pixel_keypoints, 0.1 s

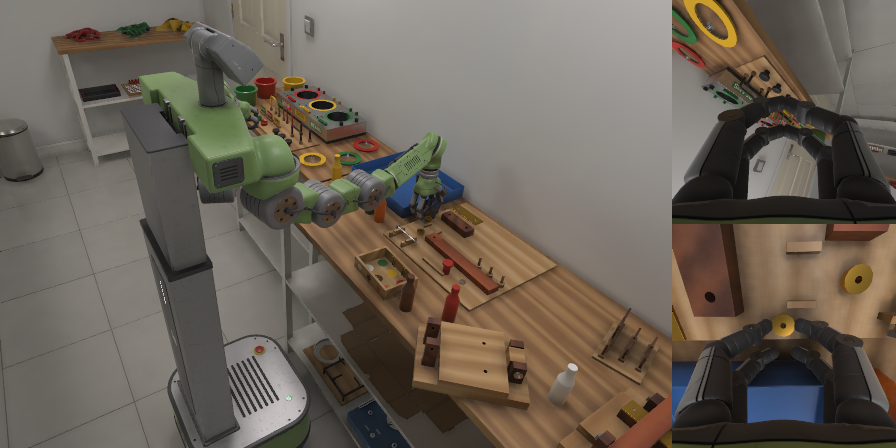R 307 -32 1642, 1 85 53, -84 29 -45, 22, tips 18 -19 146, 18 19 146, -18 16 146, -18 -14 146. L -325 -389 1840, 30 21 93, -95 20 26, 0, tips 18 6 140, 18 -4 143, -18 -5 141, -18 5 141. Base. Camera 961, 4 -80 -59

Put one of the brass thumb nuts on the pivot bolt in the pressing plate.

R590439500590483498585486502t500512496i500483494m500487495r500513495 L400329500t500500501i500506498m500504499r500495499 B500500500
